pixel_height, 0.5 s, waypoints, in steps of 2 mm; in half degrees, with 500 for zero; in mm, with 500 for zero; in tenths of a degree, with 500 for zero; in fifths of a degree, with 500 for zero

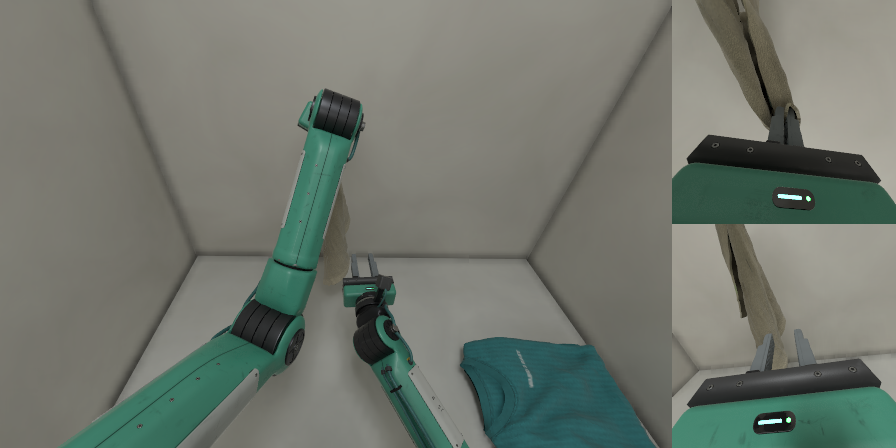R 65 508 507, -6 -3 100, 100 1 6, 30. L -32 252 661, -15 48 87, -86 -49 12, 3. Base. Head 0 38. Camera 1665, 0 62 79, 100 0 0

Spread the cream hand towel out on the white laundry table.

R361259579499500499500 L321134706500501501497 B500500500 E500500
